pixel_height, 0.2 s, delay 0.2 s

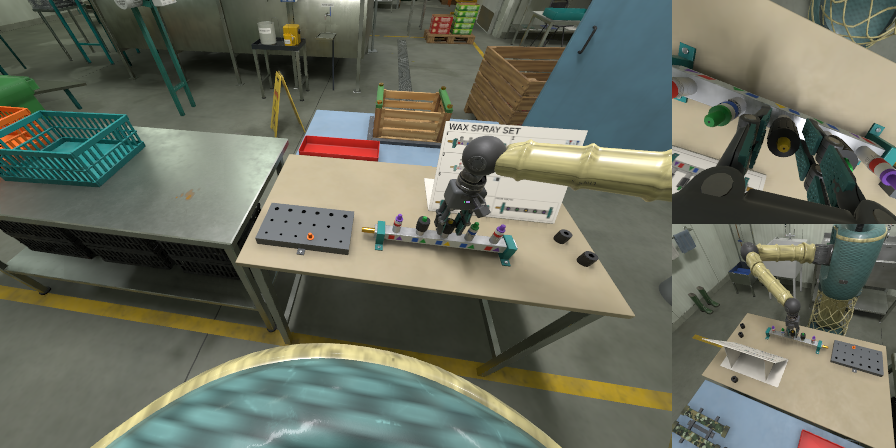R 329 549 493, -1 100 0, -100 -1 6, 43. Base. Camera 619, 0 74 67, 100 0 0

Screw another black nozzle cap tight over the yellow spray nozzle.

R448224069501406500500 B500500500
